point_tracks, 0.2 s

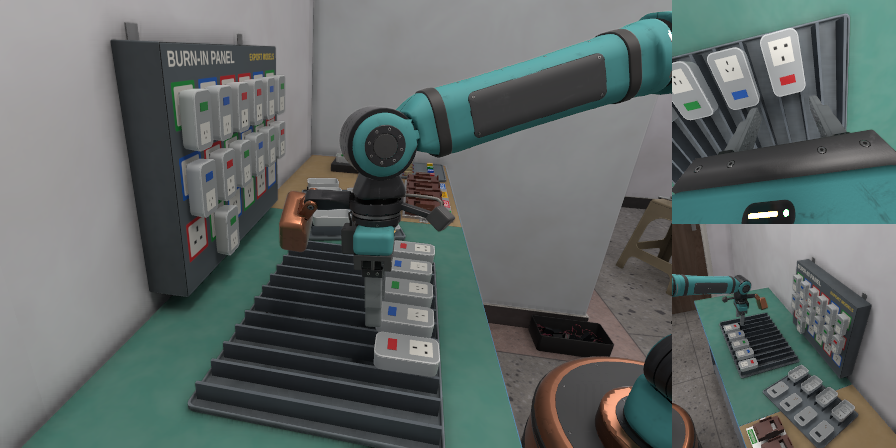R 56 111 583, 2 95 30, -17 30 -94, 68. Camera 437, 4 -92 -39
0: (375.3, 220.4, 0.547)
1: (377.3, 288.2, 0.624)
2: (372.1, 318.1, 0.542)

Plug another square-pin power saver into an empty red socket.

0: (374.2, 238.3, 0.532)
1: (388.5, 301.3, 0.612)
2: (384.6, 337.7, 0.531)
